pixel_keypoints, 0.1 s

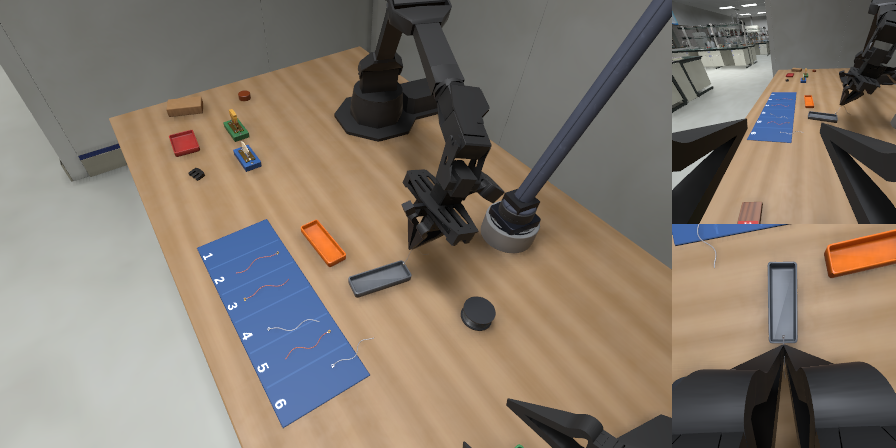R 136 34 723, -25 71 66, -40 -69 60, 0. L 150 196 394, -61 -36 71, 79 -38 48, 66. Camera 639, -1 -67 -74

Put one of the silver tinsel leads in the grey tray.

R603450500575534500570524496
